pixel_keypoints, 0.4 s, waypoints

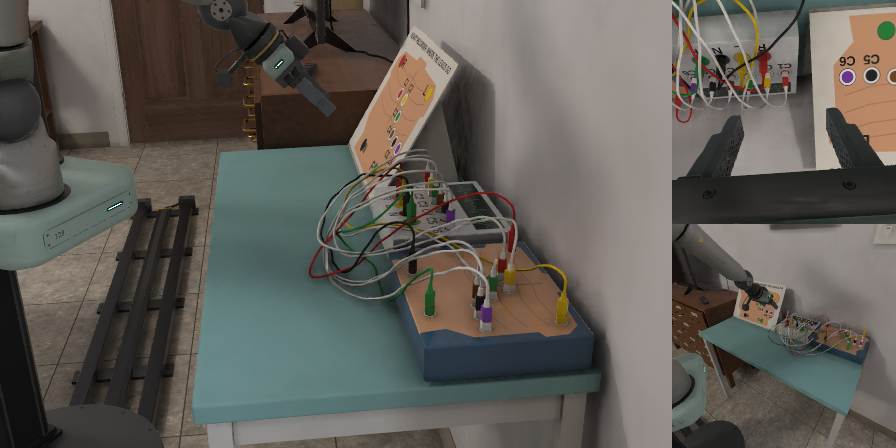R -20 -204 1340, 70 62 35, -12 -39 91, 70. Base. Camera 567, -3 -92 -39

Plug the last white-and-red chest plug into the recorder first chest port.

R421236496476321497471301497 B500500500
